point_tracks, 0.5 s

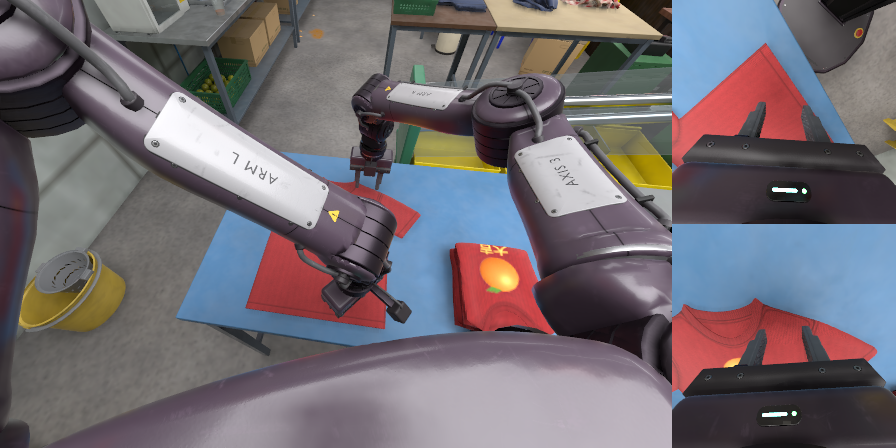R 96 -122 779, 0 56 83, 99 11 -8, 50. L 30 158 527, -1 56 83, -76 54 -37, 50. Base. Camera 621, 0 -56 -83
0: (371.0, 152.1, 0.679)
1: (355.0, 182.0, 0.781)
2: (377.8, 184.3, 0.776)
10: (353.6, 277.8, 0.427)
11: (336.9, 311.2, 0.514)
12: (362.0, 288.9, 0.540)
base: (0.000, 0.000, 0.000)

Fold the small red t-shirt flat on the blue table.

0: (370.0, 154.2, 0.687)
1: (354.4, 183.5, 0.789)
2: (377.0, 185.8, 0.784)
10: (356.5, 288.3, 0.451)
11: (337.4, 313.9, 0.543)
12: (367.3, 301.6, 0.558)
